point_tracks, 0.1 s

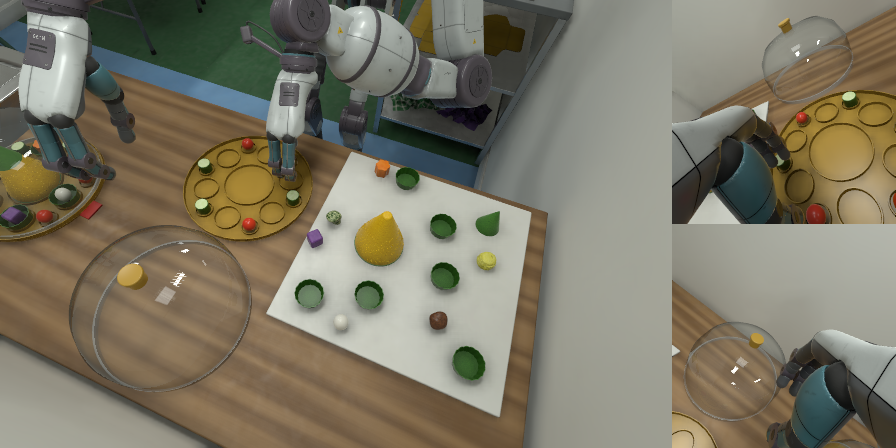R -326 -108 498, -3 50 87, -27 83 -49, 48, tips 21 24 153, 34 92 155, 9 92 154. L -97 -142 715, -2 50 87, 9 -86 50, 63, tips 21 -16 153, 34 -100 154, 9 -100 154. Base. Camera 624, 3 -50 -87
0: (54.1, 76.6, 0.394)
1: (123.5, 132.1, 0.514)
2: (96.0, 166.1, 0.481)
3: (0.021, 0.024, 0.153)
4: (0.034, 0.092, 0.155)
5: (0.009, 0.092, 0.154)
10: (281.8, 109.4, 0.611)
11: (291.4, 139.9, 0.736)
12: (285.1, 170.4, 0.694)
13: (0.021, -0.016, 0.153)
14: (0.034, -0.100, 0.154)
15: (0.009, -0.100, 0.154)
base: (0.000, 0.000, 0.000)

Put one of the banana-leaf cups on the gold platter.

0: (54.2, 76.9, 0.394)
1: (123.7, 132.2, 0.514)
2: (96.1, 166.3, 0.481)
3: (0.022, 0.024, 0.153)
4: (0.034, 0.092, 0.154)
5: (0.009, 0.092, 0.155)
10: (285.2, 127.7, 0.575)
11: (296.6, 156.0, 0.700)
12: (285.3, 189.9, 0.658)
13: (0.021, -0.014, 0.153)
14: (0.034, -0.101, 0.154)
15: (0.009, -0.101, 0.154)
